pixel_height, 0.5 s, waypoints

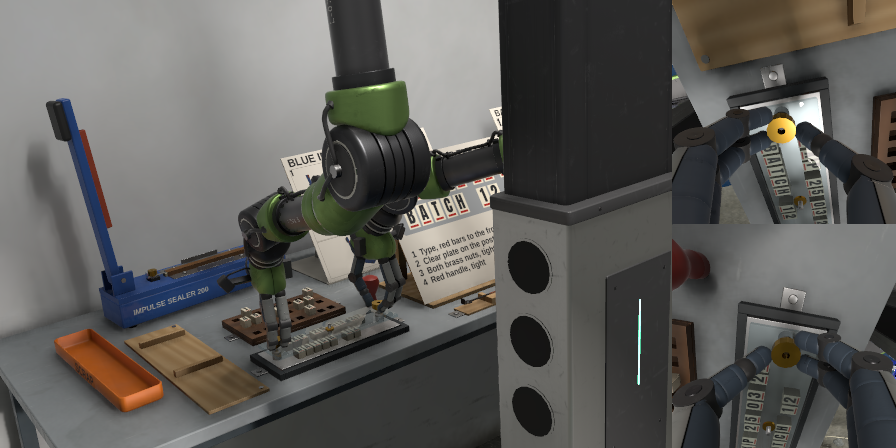R 28 556 1390, 0 100 0, 77 0 -63, 19, tips 0 -19 145, 12 18 147, -12 18 147. L -155 556 1264, 0 100 1, -30 0 95, 19, tips 0 18 146, 12 -18 147, -12 -17 147. Base. Camera 605, -2 28 96, 100 9 0

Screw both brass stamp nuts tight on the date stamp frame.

R377299048500580500481t500513495i500491497m500490497 L274335049499580500482t500486494i500510496m500509497 B501500500
